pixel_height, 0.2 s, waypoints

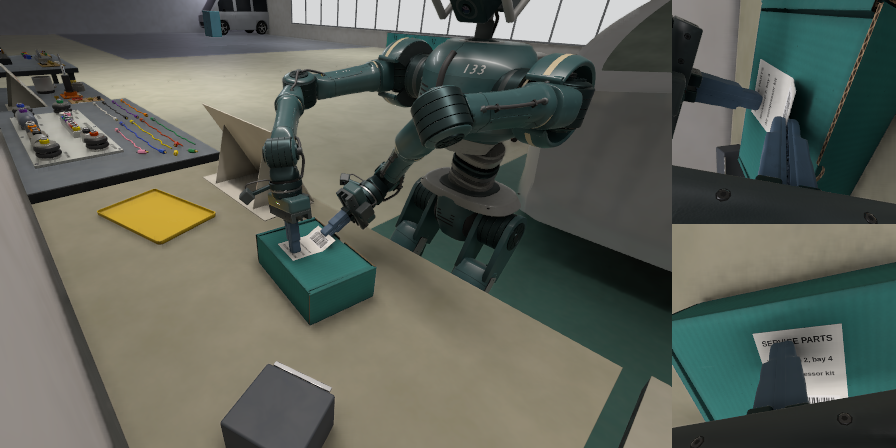R -78 457 670, 13 97 -19, -55 23 80, 0. L -7 453 729, -71 49 -50, 41 87 27, 0. Base. Camera 554, 2 51 86, 100 -3 0

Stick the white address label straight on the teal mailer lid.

R294246095 L327231100501500499499 B500500500
